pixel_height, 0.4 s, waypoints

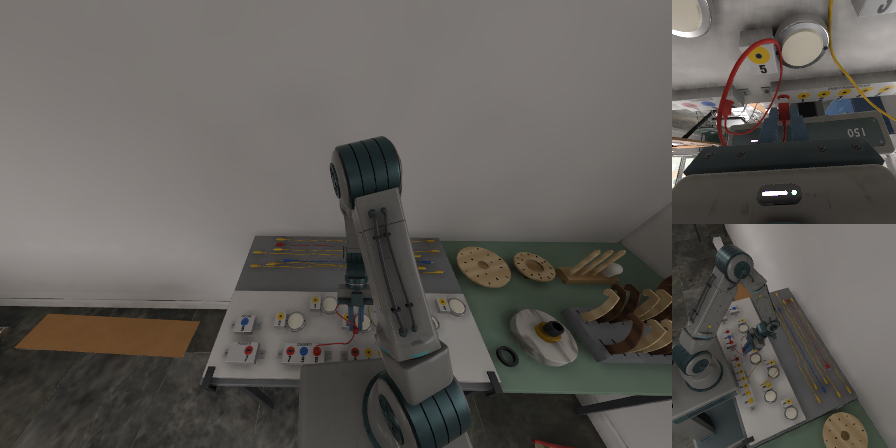R 60 687 273, -1 75 -67, 100 0 -1, 16. Base. Camera 785, 0 69 72, 100 0 0

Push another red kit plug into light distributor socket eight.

R355327095500500500484
